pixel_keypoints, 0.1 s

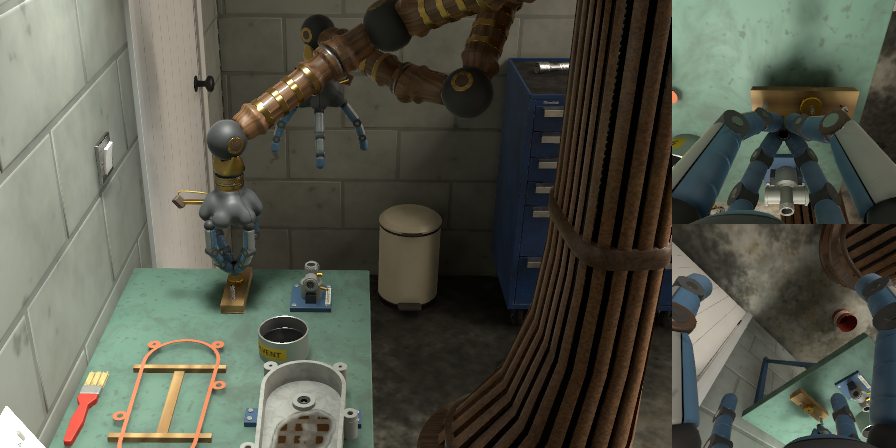R -41 -197 2119, 0 89 45, 4 45 -89, 195, tips 0 -110 179, 109 0 179, 0 109 179, -109 0 179. L -221 82 1846, 0 89 45, -70 -32 64, 12, tips 0 16 179, 16 0 179, 0 -16 179, -16 0 179. Camera 995, 0 -90 -45

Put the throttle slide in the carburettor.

R482312500482359500483405500 L401454490400528488407532492t500491495i487500493m500514492r512500494
